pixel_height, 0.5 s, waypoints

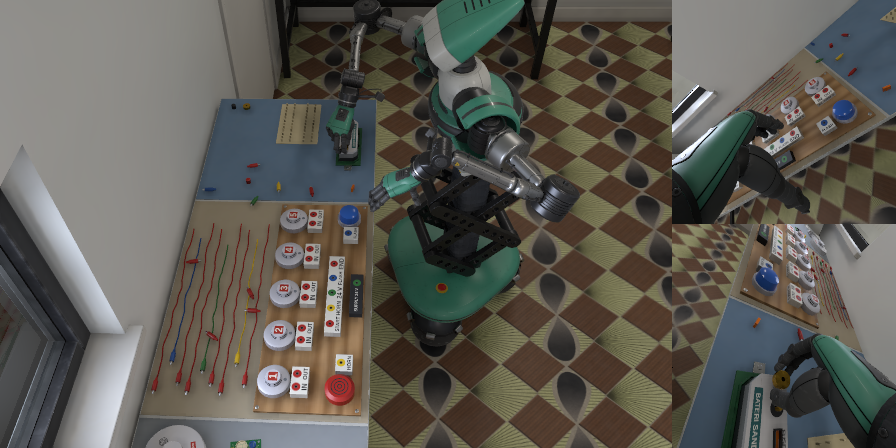R -24 1495 1584, 0 100 1, -42 1 -91, 23, tips 15 28 124, 25 66 126, 7 67 126, -10 42 56, -22 41 51. L 112 1318 1177, 0 100 0, 100 0 -5, 96, tips 15 12 123, 21 -106 124, 4 -106 125, -13 -107 122, -28 -104 102. Base. Camera 1563, -3 77 64, 100 4 0

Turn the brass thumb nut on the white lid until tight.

R344145069500386499507t500496500i499504499m500503499r500499508l500499505 L395201245 B500500500
